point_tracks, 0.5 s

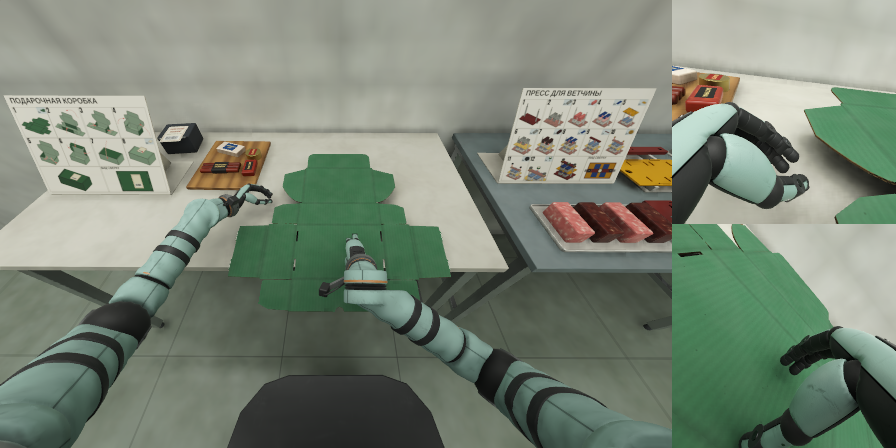R 40 91 600, 0 39 92, 1 -92 39, 70, tips 13 -1 105, 18 81 105, 4 81 105. L -217 -85 724, 80 15 58, 22 82 -52, 12, tips 13 -27 104, 18 -53 105, 4 -52 105. Base. Head 0 43. Camera 1347, 0 -63 -78
0: (353.5, 243.5, 0.489)
1: (350.5, 274.0, 0.583)
2: (349.8, 241.2, 0.617)
3: (0.013, -0.001, 0.105)
4: (0.018, 0.081, 0.105)
5: (0.004, 0.081, 0.105)
10: (228.0, 187.8, 0.654)
11: (268.2, 200.7, 0.716)
12: (267.6, 193.1, 0.733)
13: (0.013, -0.027, 0.104)
14: (0.018, -0.053, 0.105)
15: (0.004, -0.052, 0.105)
base: (0.000, 0.000, 0.000)
head: (-0.002, 0.749)

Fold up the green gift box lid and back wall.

0: (353.5, 244.1, 0.492)
1: (350.6, 274.4, 0.585)
2: (349.8, 241.5, 0.620)
3: (0.013, -0.002, 0.105)
10: (231.2, 189.8, 0.673)
11: (271.2, 197.8, 0.733)
12: (270.5, 193.2, 0.743)
13: (0.014, -0.045, 0.098)
14: (0.017, -0.040, 0.101)
15: (0.004, -0.045, 0.103)
